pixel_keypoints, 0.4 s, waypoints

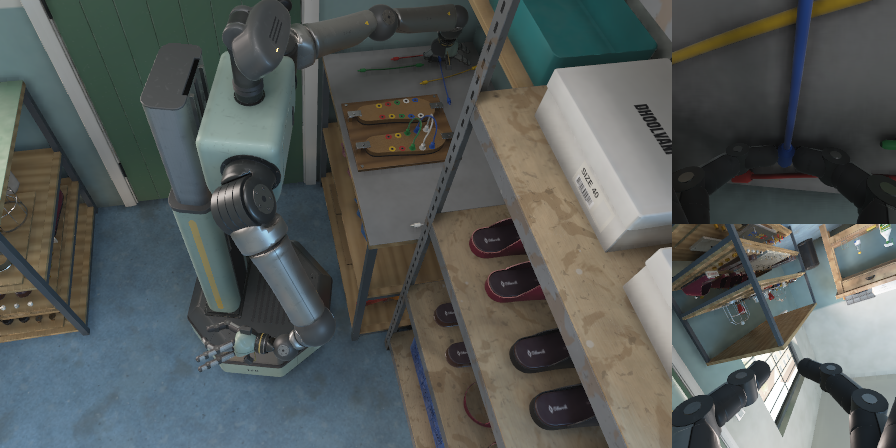R -375 329 1580, -98 -13 12, -17 62 -76, 22, tips 0 -21 145, 23 103 129, 0 19 147, -23 103 129. L 381 -601 1957, 3 17 99, -100 4 3, 9, tips 0 16 129, 23 -102 129, 0 -12 131, -23 -102 129. Base. Camera 2089, 4 -54 -84

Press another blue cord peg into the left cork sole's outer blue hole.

R412673500376655500371672500t500500500i500500500m500500500r500500500 L607231500600255500605255500t500498498i500506505m500506496r500506505 B500500500
